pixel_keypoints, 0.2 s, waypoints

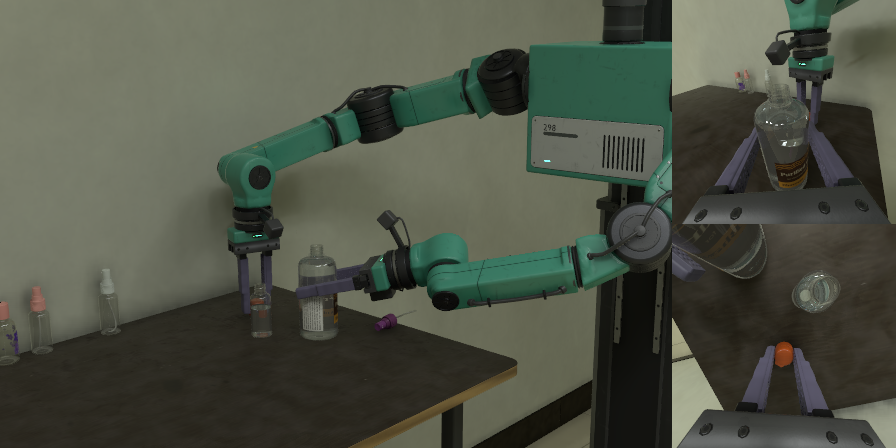R -138 140 1575, 2 97 23, -91 11 -40, 26. L -42 101 1478, -93 20 30, 25 -23 94, 60. Camera 523, -2 -97 -23

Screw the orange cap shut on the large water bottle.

R419493494431592494411597494 L543572500479581498466601502
